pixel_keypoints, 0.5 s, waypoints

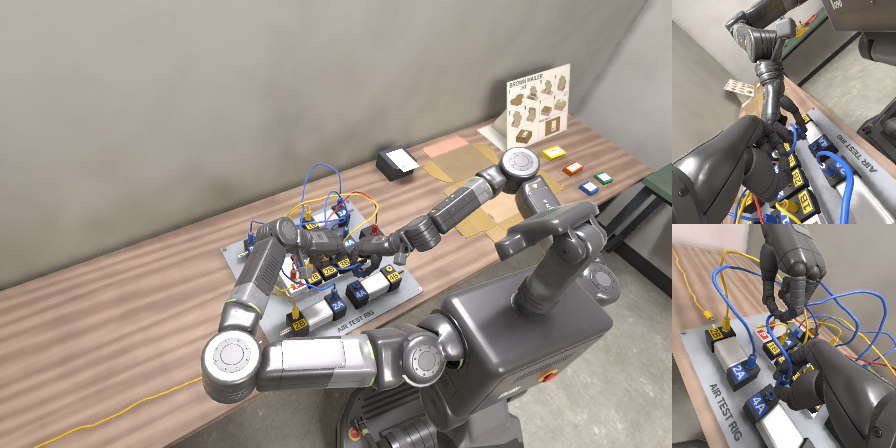R 67 133 1107, -25 77 59, -87 -44 20, 6, tips 15 36 124, 25 55 125, 6 60 125, -10 43 56, -22 42 51. L -13 104 1046, 8 57 82, -89 41 -19, 0, tips 17 -38 107, 19 -52 108, 7 -45 63, -10 -43 56, -22 -42 51. Base. Camera 1863, 10 -64 -76

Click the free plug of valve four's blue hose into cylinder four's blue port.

R534531519524579519519576517t501523491i497489495m500488494r500500500l501500501 L488535523488573519498567520t501491495i501508495m500501502r500500500l501501501 B500500500
